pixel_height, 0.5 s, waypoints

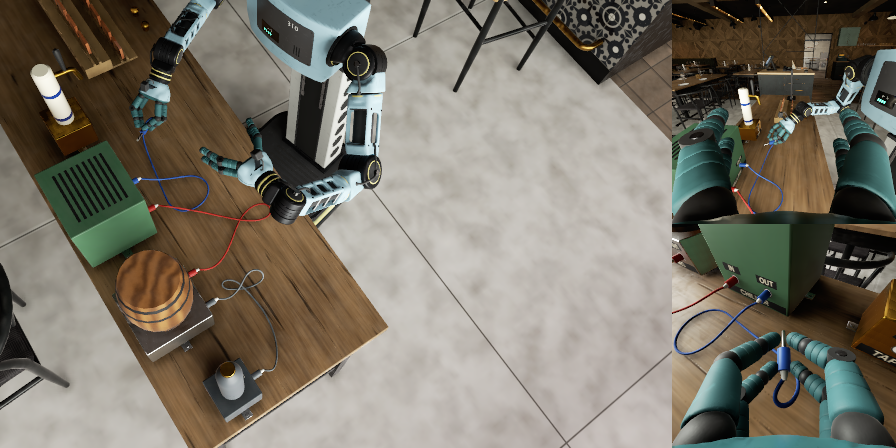R -378 1584 970, -31 57 -76, -93 0 38, 5, tips 19 -11 131, 19 10 131, -19 14 132, -19 -14 132. L -107 1278 750, -66 7 75, 75 2 66, 112, tips 19 66 131, 19 -66 131, -19 -66 131, -19 66 131. Base. Camera 1683, 11 91 39, 99 -12 0

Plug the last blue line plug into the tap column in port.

R130110092501549500501t500499500i500501500m500477489r500523490 L228141406500500500500
